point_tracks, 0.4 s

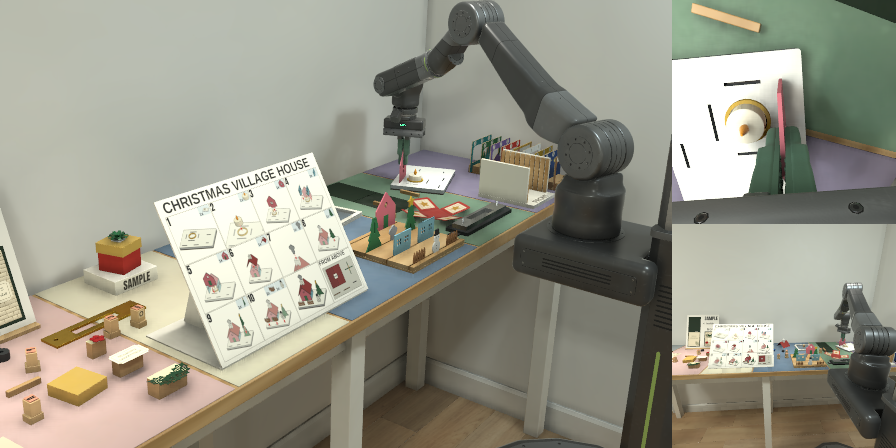R 190 -181 2417, -1 94 34, -96 -11 26, 2. Base. Camera 1580, 2 -94 -34
0: (403.9, 117.3, 2.376)
1: (406.0, 159.3, 2.414)
2: (398.4, 158.6, 2.420)
base: (0.000, 0.000, 0.000)

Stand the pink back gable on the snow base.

0: (404.0, 117.6, 2.375)
1: (408.3, 159.8, 2.413)
2: (395.8, 158.6, 2.422)
